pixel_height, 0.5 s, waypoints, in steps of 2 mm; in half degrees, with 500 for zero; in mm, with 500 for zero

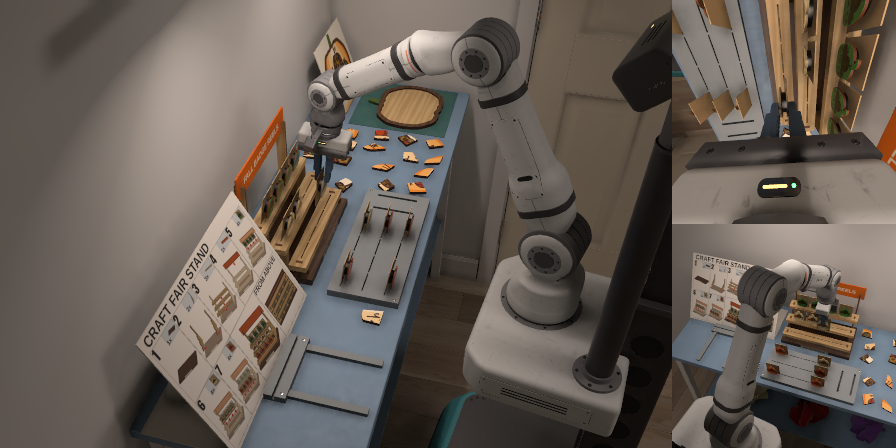R -37 1048 1391, -7 100 3, -96 -8 27, 12. Camera 2010, 0 65 76, 100 1 0

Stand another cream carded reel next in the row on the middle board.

R304174475500500501488
